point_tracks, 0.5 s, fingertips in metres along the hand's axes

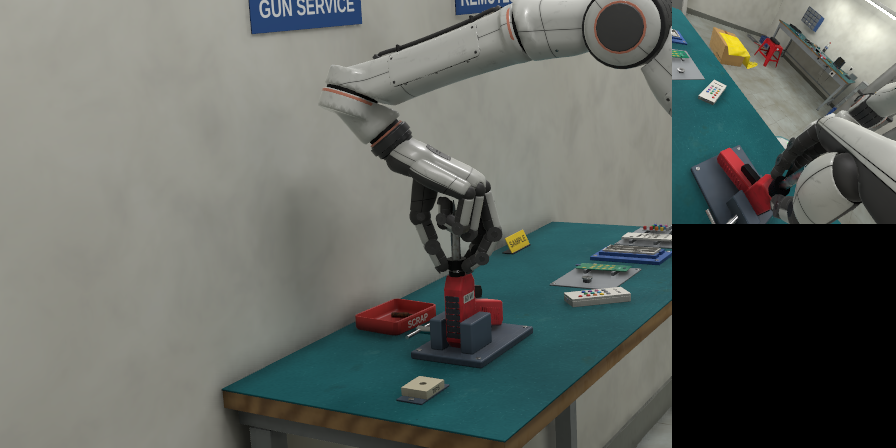R 179 52 1592, 8 98 21, 98 -5 -18, 17, tips 17 46 176, 35 84 177, 9 86 177, -14 61 80, -31 59 72. Base. Camera 1305, -7 -98 -20
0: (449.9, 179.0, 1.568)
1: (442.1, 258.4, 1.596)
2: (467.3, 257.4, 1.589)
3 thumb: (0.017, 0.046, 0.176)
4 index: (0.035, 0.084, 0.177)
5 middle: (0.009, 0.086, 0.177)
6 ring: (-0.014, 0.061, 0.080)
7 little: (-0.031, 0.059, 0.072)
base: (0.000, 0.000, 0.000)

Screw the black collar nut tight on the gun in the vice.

0: (450.3, 178.4, 1.569)
1: (450.5, 256.3, 1.602)
2: (459.9, 258.6, 1.583)
3 thumb: (0.031, 0.064, 0.170)
4 index: (0.032, 0.075, 0.174)
5 middle: (0.008, 0.079, 0.174)
7 little: (-0.030, 0.059, 0.072)
